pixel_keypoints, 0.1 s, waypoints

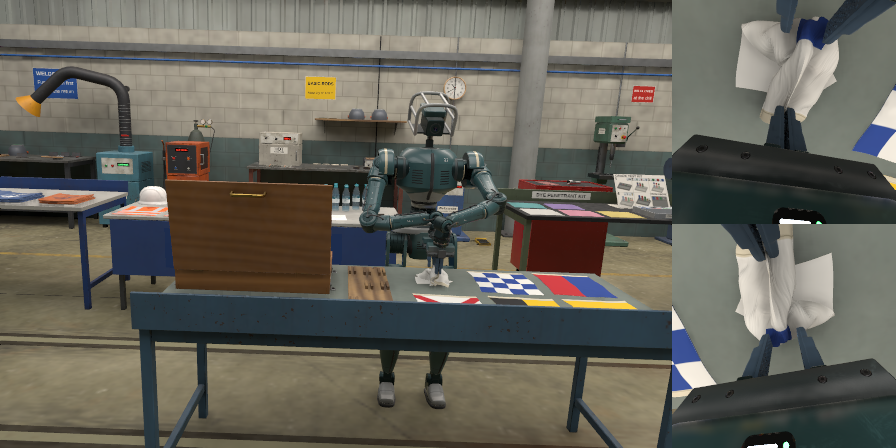R 437 180 2225, -3 100 7, -100 -3 0, 36. L 432 199 2123, -3 94 33, 100 3 0, 3. Base. Camera 663, 3 -98 -20

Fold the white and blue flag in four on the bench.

R598519500605559500589559500 L603529500605568500597568500 B500500500
